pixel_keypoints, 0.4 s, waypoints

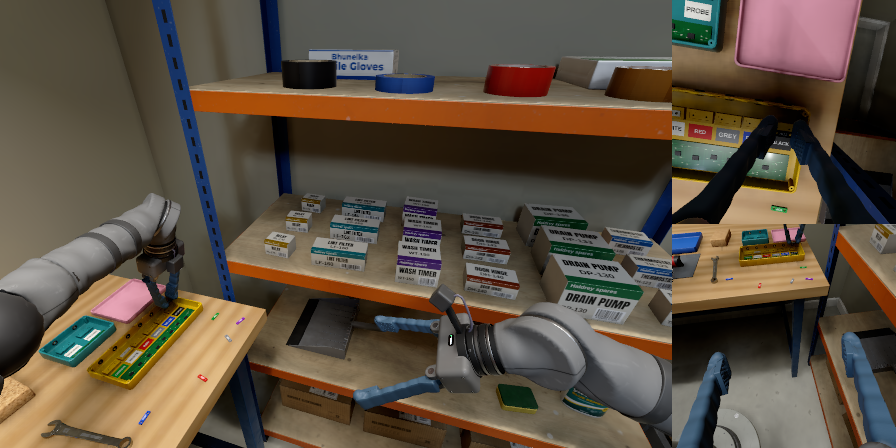R 64 221 515, -78 30 55, 32 -57 76, 124. L -428 186 787, -22 81 54, 28 -48 83, 16. Camera 602, 0 -87 -50

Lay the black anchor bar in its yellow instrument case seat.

R607689500 L330564513337609508329621516
